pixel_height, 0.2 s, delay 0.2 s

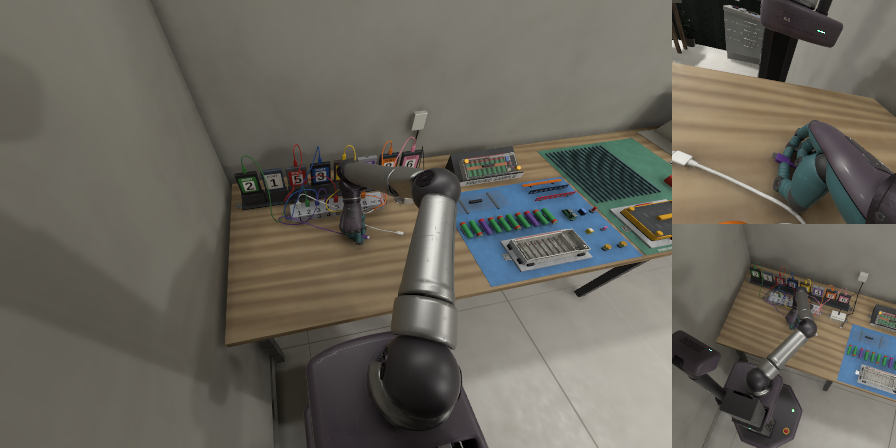R 93 765 524, 32 94 -13, -26 -4 -97, 0, tips 18 37 104, 19 58 106, 7 44 64, -10 42 57, -22 42 52. Base. Camera 759, 0 79 61, 100 0 0

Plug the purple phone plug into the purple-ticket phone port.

R362237000500500501500t503520489i504481488m500500499r500500499l500500500 B500500500
